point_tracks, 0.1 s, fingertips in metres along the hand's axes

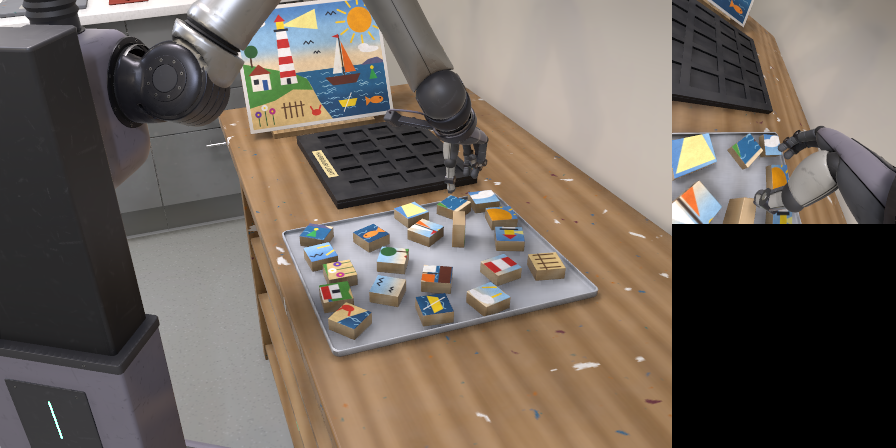R 207 -76 1126, 5 87 50, 61 -42 67, 53, tips 13 6 105, 20 72 106, 5 72 105, -9 34 55. Base. Camera 610, -5 -86 -51
0: (463.4, 108.0, 1.066)
1: (449.4, 185.7, 1.101)
2: (471.0, 169.0, 1.150)
3 thumb: (0.013, 0.006, 0.105)
4 index: (0.020, 0.072, 0.106)
5 middle: (0.005, 0.072, 0.105)
6 ring: (-0.009, 0.034, 0.055)
base: (0.000, 0.000, 0.000)

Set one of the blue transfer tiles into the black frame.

0: (472.9, 111.4, 1.051)
1: (458.5, 190.0, 1.087)
2: (480.2, 172.5, 1.136)
5 middle: (0.005, 0.073, 0.105)
6 ring: (-0.009, 0.033, 0.055)
